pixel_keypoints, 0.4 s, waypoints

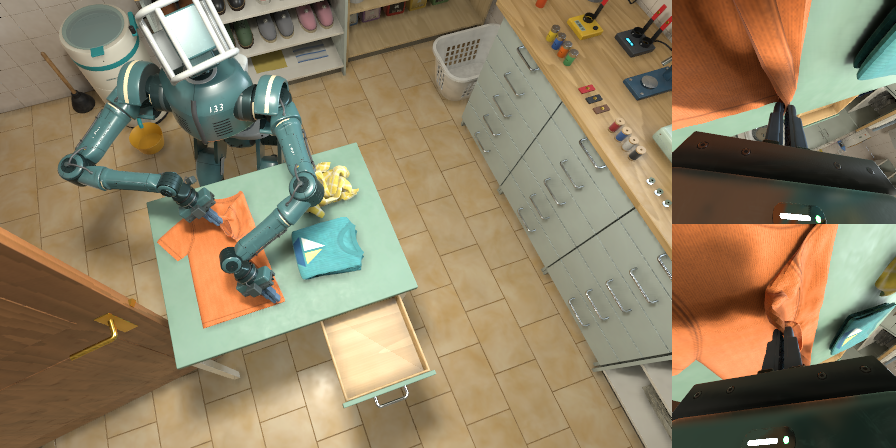R -394 -10 1438, 50 52 69, 81 -57 -15, 3. L -193 235 1370, 54 63 57, 84 -40 -36, 5. Base. Camera 2184, 0 -40 -92

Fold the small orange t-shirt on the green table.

R352473519378503516381499517 L411579504442607500433613504 B500500500
